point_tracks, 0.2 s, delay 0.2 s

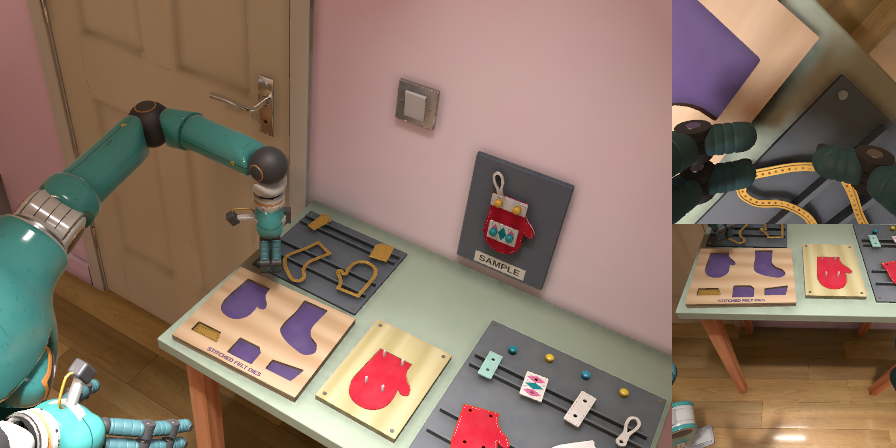R -252 232 905, 41 5 91, 86 30 -41, 126, tips 0 -75 146, 12 74 147, -12 74 147. L -135 75 1491, -4 78 62, -10 -62 78, 29, tips 0 24 129, 12 -22 131, -12 -23 131. Base. Camera 1053, 4 -77 -64
0: (58.7, 429.6, 0.796)
1: (89.3, 386.3, 0.935)
2: (177.3, 434.5, 0.875)
3: (0.000, -0.075, 0.146)
4: (0.012, 0.074, 0.147)
5: (-0.012, 0.074, 0.147)
10: (268.4, 213.4, 1.416)
11: (268.9, 251.9, 1.510)
12: (269.5, 267.8, 1.471)
13: (0.000, 0.024, 0.129)
14: (0.012, -0.022, 0.131)
15: (-0.012, -0.023, 0.131)
base: (0.000, 0.000, 0.000)

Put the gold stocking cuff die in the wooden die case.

0: (58.9, 429.9, 0.796)
1: (89.4, 386.6, 0.935)
2: (177.4, 434.8, 0.875)
10: (298.1, 189.9, 1.485)
11: (293.8, 228.3, 1.578)
12: (301.6, 242.3, 1.542)
14: (0.012, -0.023, 0.131)
